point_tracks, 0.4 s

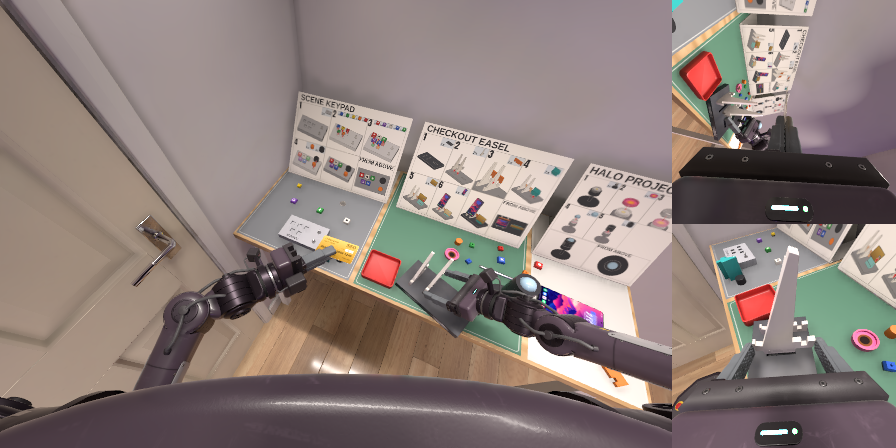R 287 168 729, -55 -14 82, 73 -55 40, 87. L -14 63 570, 86 -36 36, 0 -71 -70, 0. Base. Head 0 54. Camera 754, 0 -58 -81
0: (481.3, 299.6, 0.631)
1: (426.4, 295.7, 0.708)
2: (448.4, 271.2, 0.751)
10: (276.9, 275.4, 0.527)
11: (328.6, 248.8, 0.563)
12: (328.8, 254.7, 0.577)
base: (0.000, 0.000, 0.000)
head: (0.002, 0.948)

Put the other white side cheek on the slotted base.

0: (480.6, 299.8, 0.634)
1: (427.2, 295.0, 0.714)
2: (447.1, 272.6, 0.752)
10: (276.7, 275.6, 0.526)
11: (328.5, 248.9, 0.563)
12: (328.7, 254.8, 0.577)
